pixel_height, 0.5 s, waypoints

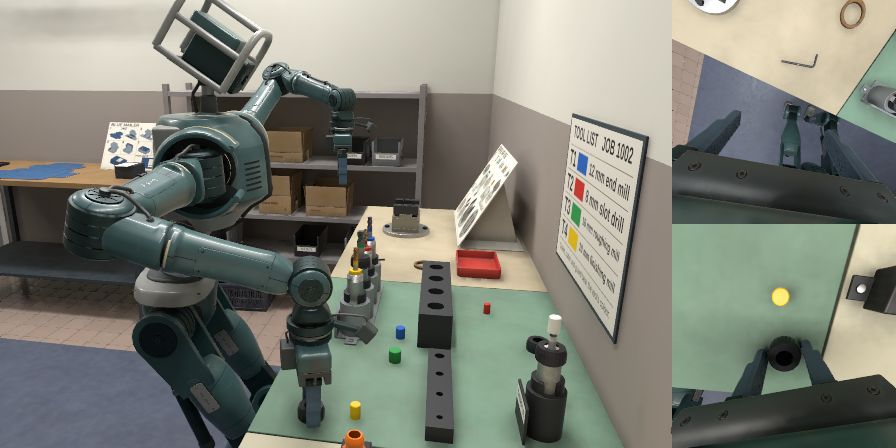R -38 497 718, 0 100 0, 16 0 -99, 46. L 17 282 1491, 0 100 0, 3 0 -100, 110. Base. Camera 512, 0 27 96, 100 0 0

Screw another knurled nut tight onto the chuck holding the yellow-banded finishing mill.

R311395032500498500485 B500500500
